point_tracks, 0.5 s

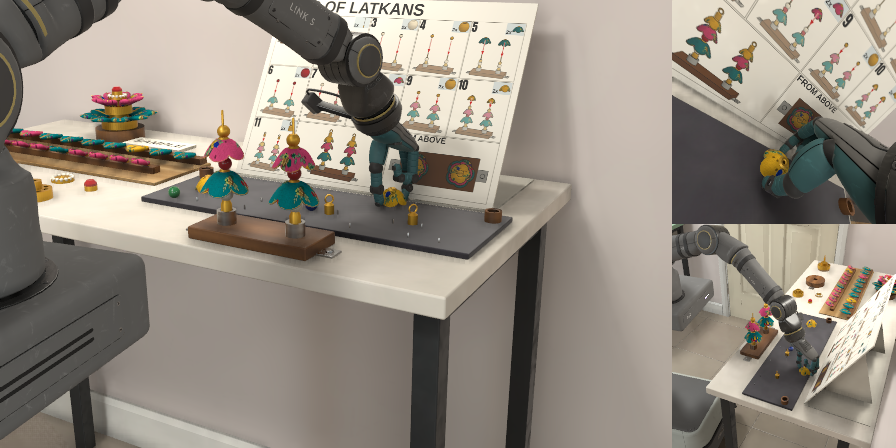R 77 -39 1165, -4 96 27, 73 -15 66, 23, tips 12 14 104, 12 63 105, 6 37 60. Camera 344, 0 -95 -31
0: (397.3, 106.5, 1.133)
1: (380.6, 196.2, 1.151)
2: (402.4, 192.1, 1.179)
3: (0.012, 0.014, 0.104)
4: (0.012, 0.063, 0.105)
5: (0.006, 0.037, 0.060)

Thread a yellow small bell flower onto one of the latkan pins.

0: (400.0, 108.2, 1.137)
1: (380.7, 197.2, 1.151)
2: (402.4, 194.4, 1.181)
3: (0.012, 0.017, 0.104)
4: (0.012, 0.060, 0.105)
5: (0.005, 0.037, 0.062)
